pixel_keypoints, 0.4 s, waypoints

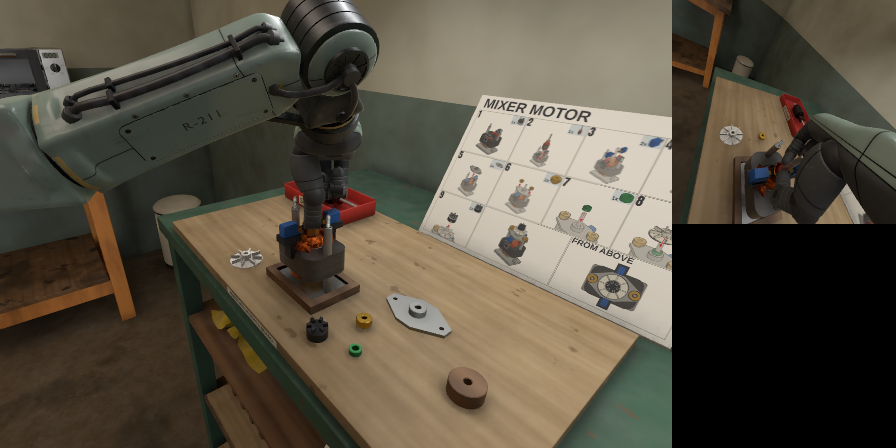R -32 -3 530, -2 90 44, -1 -44 90, 2, tips 22 40 129, 24 69 131, 8 53 76, -14 51 67. Camera 350, 2 -90 -43

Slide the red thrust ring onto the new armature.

R476370500477501496477489503t500499499i500501500m500500500r500500501
